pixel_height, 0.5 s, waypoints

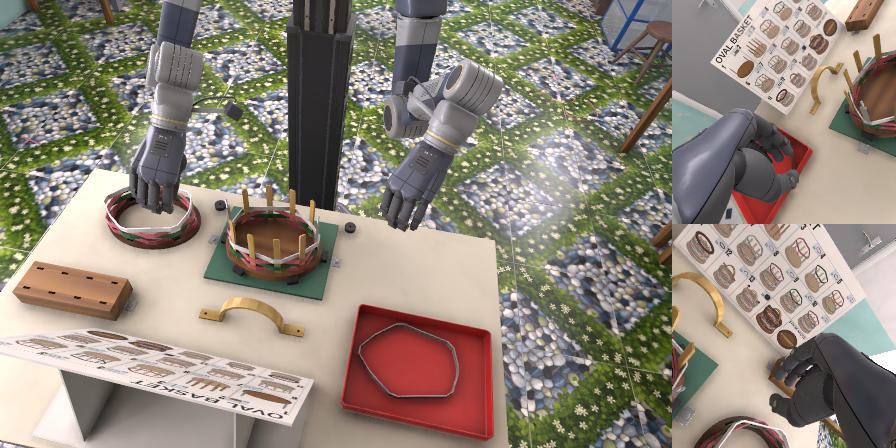R -260 638 559, -16 99 -2, -11 -4 -99, 17, tips 15 31 124, 21 63 126, 4 63 125, -13 64 121, -27 65 109. L 154 595 523, 0 100 0, 65 0 76, 18, tips 15 -31 124, 21 -63 125, 4 -63 125, -13 -64 121, -28 -65 110. Base. Camera 813, 6 77 63, 100 -7 0

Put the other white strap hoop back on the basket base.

R125197154504475502499t500500500i500500500m500500500r500500500l500500500 L397211217500500500499t500500500m500500500l500500500 B500500500
